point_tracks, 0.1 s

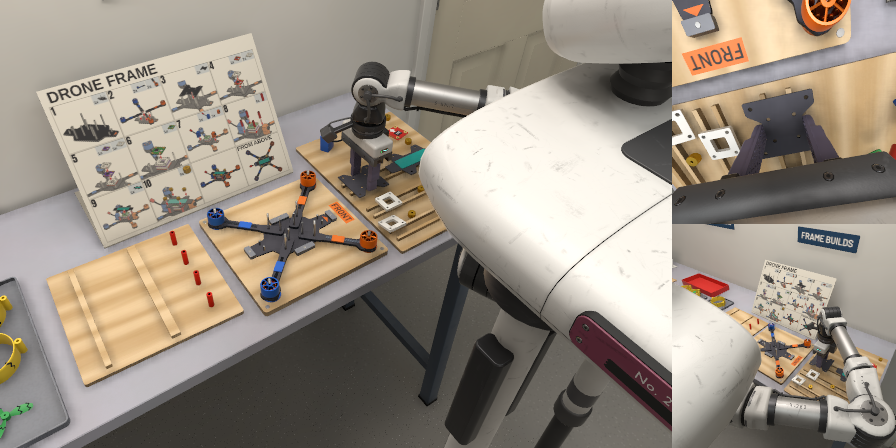R 59 -99 1206, -3 71 70, -57 -59 58, 47. Base. Camera 800, 2 -71 -70
0: (366.4, 129.6, 1.122)
1: (372.2, 185.0, 1.187)
2: (353.5, 168.0, 1.225)
base: (0.000, 0.000, 0.000)

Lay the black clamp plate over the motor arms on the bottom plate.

0: (364.5, 118.5, 1.097)
1: (369.1, 174.4, 1.165)
2: (352.8, 159.9, 1.198)
